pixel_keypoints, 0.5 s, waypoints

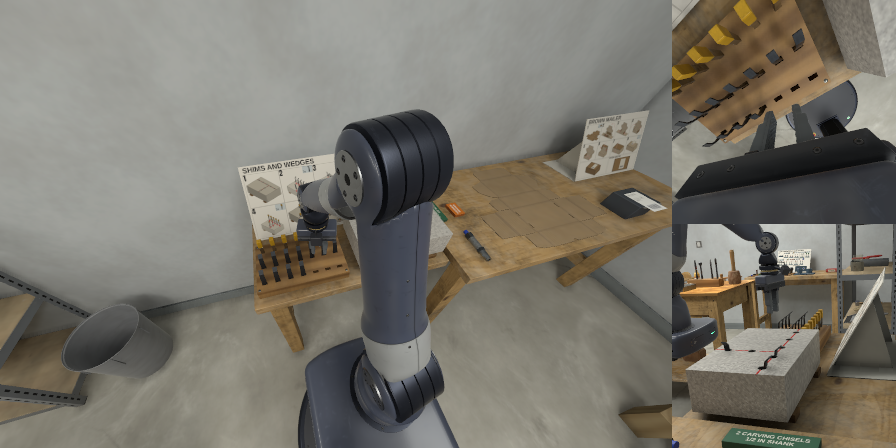R -54 82 716, 0 67 74, 100 1 -1, 26. Base. Camera 699, 0 -68 -74

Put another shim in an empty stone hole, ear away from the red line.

R459515513457553506470548518 B500500500
